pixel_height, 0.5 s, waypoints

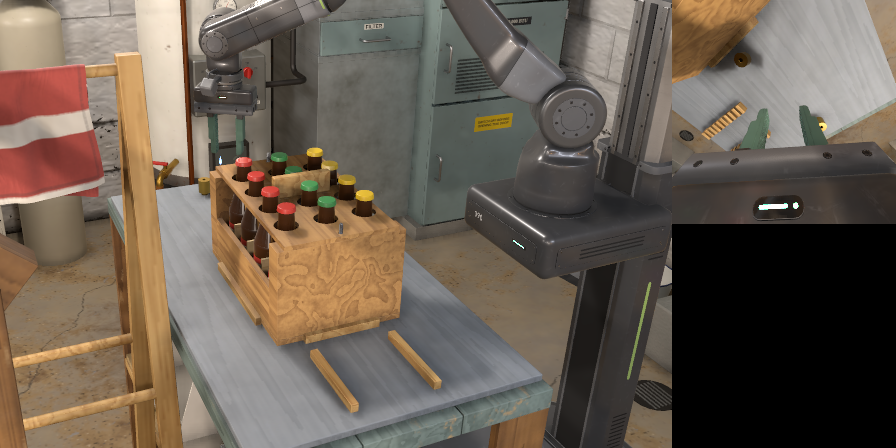R -192 578 1500, 1 100 0, -99 1 13, 38. Base. Camera 741, 1 44 90, 100 -3 0

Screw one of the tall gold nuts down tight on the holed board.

R203171063500528501500 B500500500
